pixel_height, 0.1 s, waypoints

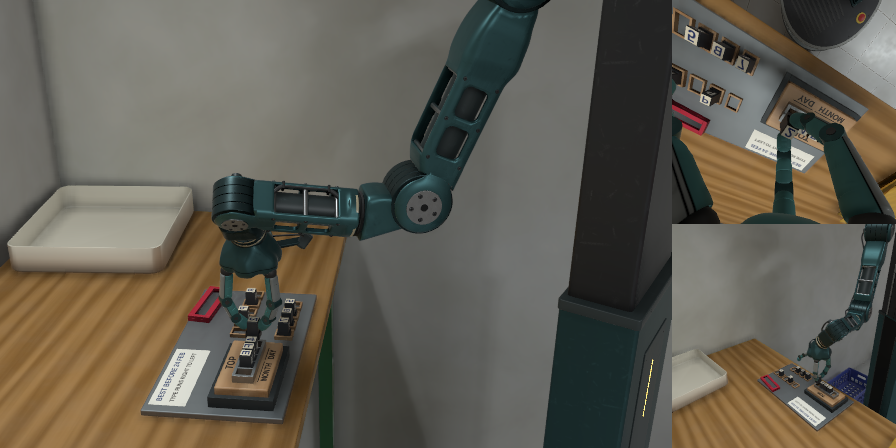R -137 680 1164, 0 100 3, -12 3 -99, 83, tips 0 -115 131, 15 9 156, -15 8 156. Base. Camera 780, 0 41 91, 100 1 0

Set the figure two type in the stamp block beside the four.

R253318096500500500485t500499499i490494496m510494496 B500500500
